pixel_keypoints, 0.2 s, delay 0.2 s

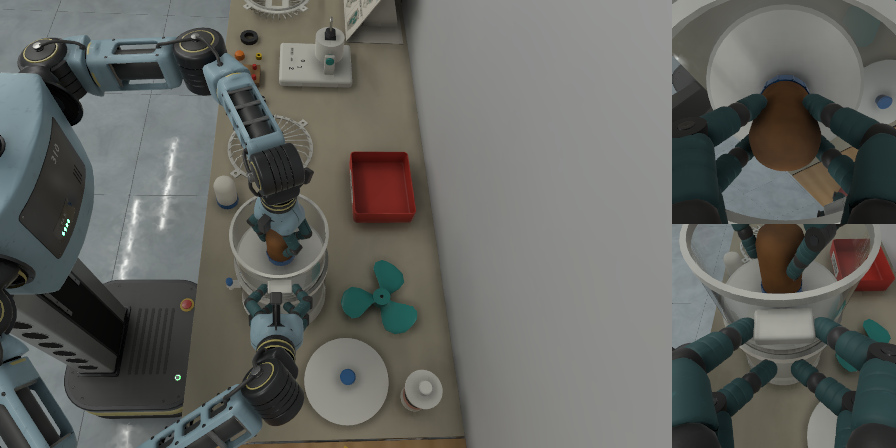R -100 133 856, -6 -43 90, 100 0 7, 39, tips 19 -27 131, 19 28 131, -19 13 128, -19 -13 128. L -105 24 915, -7 48 87, 82 52 -22, 24, tips 19 21 129, 19 -20 130, -19 -26 131, -19 28 131. Base. Camera 1100, 7 -49 -87

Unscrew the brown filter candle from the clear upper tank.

R440675501431609502456609500t500511498i500483496m500498499r500502499 L442471496451515506436523487t499479491i500535480m500542478r500458479 B500500500
